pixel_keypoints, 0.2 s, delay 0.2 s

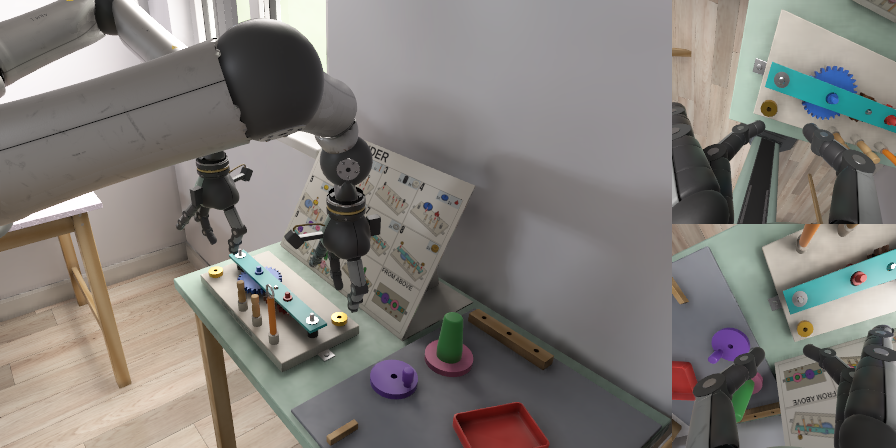R 16 112 862, 1 88 48, -37 -44 82, 44, tips 0 -32 145, 23 96 135, 0 30 147, -23 102 130. L -226 35 1027, 0 88 47, 79 29 -55, 43, tips 0 31 144, 23 -103 129, 0 -30 146, -23 -103 129. Base. Camera 1422, -1 -88 -47

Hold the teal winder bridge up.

R514508473521623471504588478t500500500i500505495m500500500r500500500 L380442498399533497376517500t500499500i500500500m500499500r500500500 B500500500
